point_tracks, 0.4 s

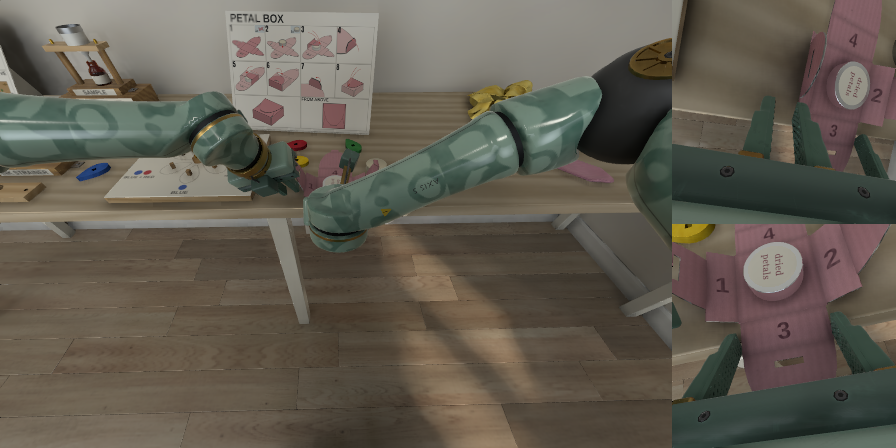R -1 -36 522, -2 -13 99, 100 0 2, 84. L -99 -76 511, 27 21 94, 95 -22 -23, 18. Base. Head -1 48. Camera 378, 0 -67 -75
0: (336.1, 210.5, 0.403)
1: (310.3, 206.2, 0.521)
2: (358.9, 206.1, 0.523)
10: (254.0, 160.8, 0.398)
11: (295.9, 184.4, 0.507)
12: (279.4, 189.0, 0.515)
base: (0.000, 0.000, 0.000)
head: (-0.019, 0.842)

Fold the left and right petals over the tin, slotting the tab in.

0: (336.1, 210.5, 0.403)
1: (312.2, 206.2, 0.521)
2: (357.0, 206.1, 0.523)
10: (251.3, 160.2, 0.401)
11: (293.5, 184.1, 0.509)
12: (277.0, 188.6, 0.518)
head: (-0.017, 0.841)
